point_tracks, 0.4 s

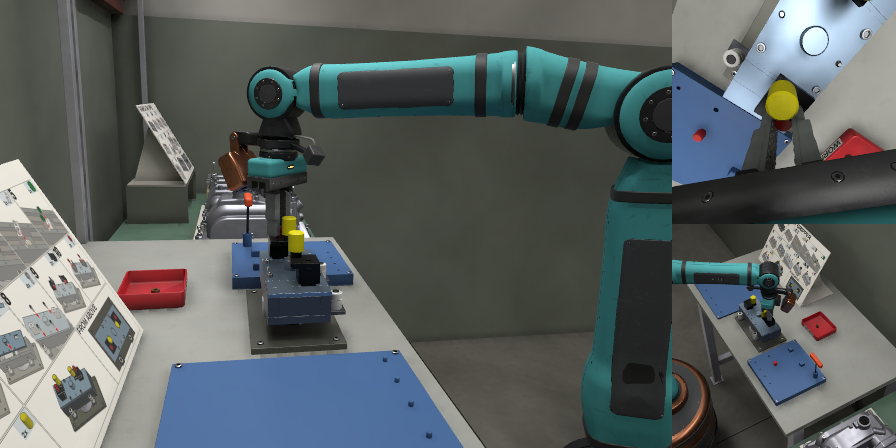R -100 6 918, -3 97 23, -49 19 -85, 16. Camera 1241, 3 -97 -23
0: (277.6, 156.6, 0.890)
1: (282.8, 224.3, 0.933)
2: (270.8, 228.3, 0.902)

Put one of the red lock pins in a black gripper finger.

0: (278.0, 155.7, 0.890)
1: (285.5, 222.6, 0.939)
2: (268.5, 228.2, 0.896)
